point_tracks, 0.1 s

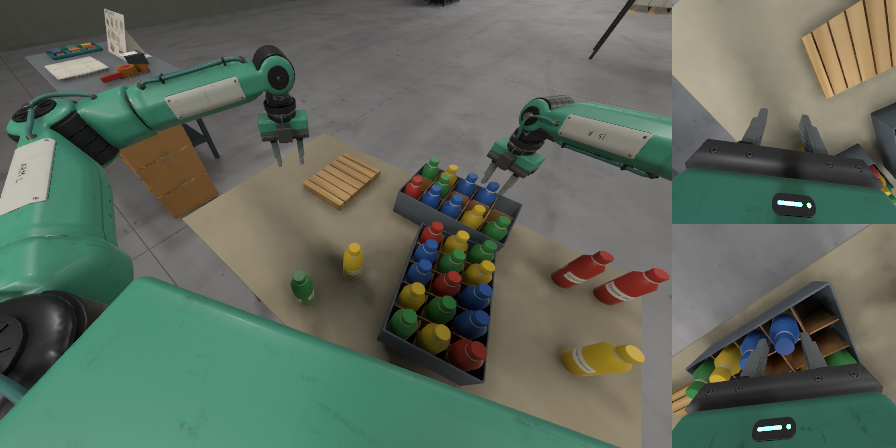R 469 -116 664, 0 62 78, 48 68 -55, 48. L -123 -173 606, 0 62 79, 99 -14 11, 48. Base. Head 18 51. Camera 589, 0 -62 -78
0: (519.2, 148.1, 0.570)
1: (483.4, 177.4, 0.683)
2: (503.4, 190.9, 0.645)
10: (281.2, 114.6, 0.512)
11: (302.2, 157.6, 0.609)
12: (277.0, 160.3, 0.602)
base: (0.000, 0.000, 0.000)
head: (0.316, 0.898)

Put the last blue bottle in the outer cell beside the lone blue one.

0: (519.4, 147.8, 0.570)
1: (483.6, 177.1, 0.682)
2: (503.5, 190.6, 0.645)
10: (281.2, 114.6, 0.512)
11: (302.1, 157.6, 0.609)
12: (277.0, 160.3, 0.602)
head: (0.313, 0.898)
